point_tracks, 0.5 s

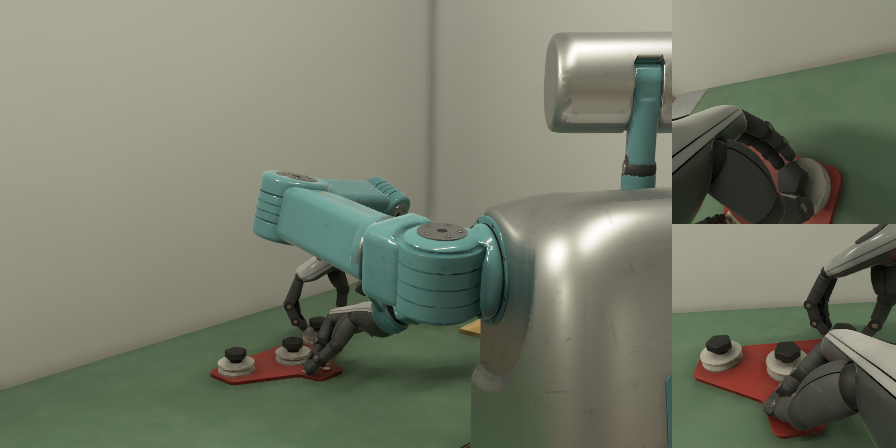R -36 214 1409, -62 78 -4, -33 -22 92, 0, tips 18 42 124, 17 51 125, 6 45 63. L -28 158 1542, 1 97 23, 98 -6 17, 42, tips 15 -18 124, 24 -75 125, 7 -75 125. Base. Camera 550, -1 -97 -23
0: (360.6, 302.2, 1.413)
1: (313.5, 366.7, 1.400)
2: (309.5, 361.9, 1.418)
3: (0.018, 0.042, 0.124)
4: (0.017, 0.051, 0.125)
5: (0.006, 0.045, 0.063)
10: (317.1, 248.6, 1.514)
11: (336.7, 317.0, 1.547)
12: (299.9, 319.8, 1.536)
13: (0.015, -0.018, 0.124)
14: (0.024, -0.075, 0.125)
15: (0.007, -0.075, 0.125)
base: (0.000, 0.000, 0.000)

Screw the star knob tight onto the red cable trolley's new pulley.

0: (360.4, 305.8, 1.416)
1: (314.0, 370.6, 1.403)
2: (310.0, 365.8, 1.422)
3: (0.017, 0.061, 0.117)
4: (0.020, 0.032, 0.117)
10: (317.6, 247.6, 1.515)
11: (329.3, 314.3, 1.558)
12: (307.5, 320.8, 1.527)
13: (0.015, -0.025, 0.124)
14: (0.024, -0.071, 0.125)
15: (0.007, -0.068, 0.125)
